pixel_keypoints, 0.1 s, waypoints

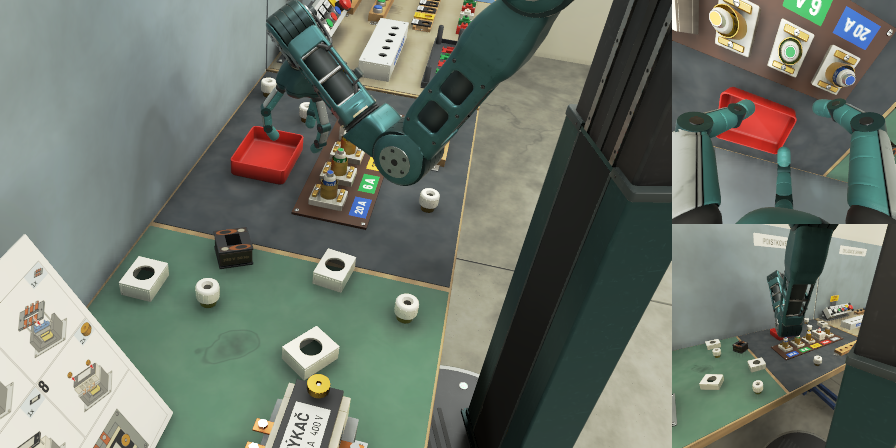R -66 -169 1235, -10 77 63, -37 56 -74, 77, tips 0 -47 152, 40 23 153, -41 23 152. Base. Camera 749, 8 -78 -62

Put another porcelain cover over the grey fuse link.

R443304459447372466432417457t500500500i500500500m500500500 B500500500
